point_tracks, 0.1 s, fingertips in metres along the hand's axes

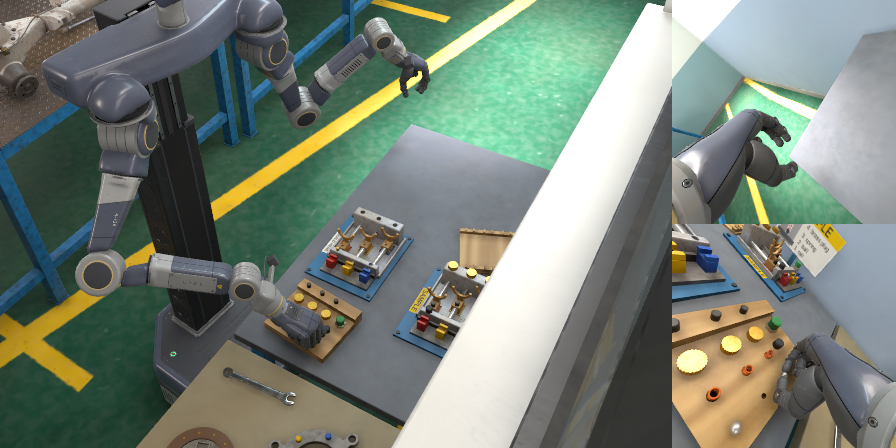R -69 274 1620, 7 71 70, 97 11 -20, 1, tips 18 33 106, 19 56 108, 7 44 74, -10 40 66, -21 39 60. L 222 -385 1976, 2 70 71, -86 37 -35, 32, tips 15 -23 124, 23 -70 125, 6 -70 125, -10 -40 66, -22 -39 59. Base. Camera 1358, -2 -70 -71
0: (300.5, 307.1, 1.536)
1: (301.5, 338.1, 1.623)
2: (310.2, 339.3, 1.618)
3 thumb: (0.018, 0.033, 0.106)
4 index: (0.019, 0.056, 0.108)
5 middle: (0.007, 0.044, 0.074)
6 ring: (-0.010, 0.040, 0.066)
7 little: (-0.021, 0.039, 0.060)
10: (414.8, 53.1, 1.890)
11: (404.5, 92.4, 1.966)
12: (419.4, 86.9, 1.985)
13 thumb: (0.015, -0.023, 0.124)
14 index: (0.023, -0.070, 0.125)
15 middle: (0.006, -0.070, 0.125)
16 ring: (-0.010, -0.040, 0.066)
17 little: (-0.022, -0.039, 0.059)
base: (0.000, 0.000, 0.000)

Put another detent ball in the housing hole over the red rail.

0: (300.4, 307.4, 1.536)
1: (301.6, 338.4, 1.623)
2: (309.8, 339.6, 1.618)
3 thumb: (0.018, 0.036, 0.105)
4 index: (0.019, 0.054, 0.106)
5 middle: (0.007, 0.044, 0.072)
6 ring: (-0.010, 0.040, 0.063)
7 little: (-0.021, 0.039, 0.058)
10: (414.9, 53.1, 1.890)
11: (404.5, 92.4, 1.966)
12: (419.4, 86.9, 1.984)
14 index: (0.023, -0.071, 0.125)
15 middle: (0.006, -0.070, 0.126)
17 little: (-0.021, -0.039, 0.059)
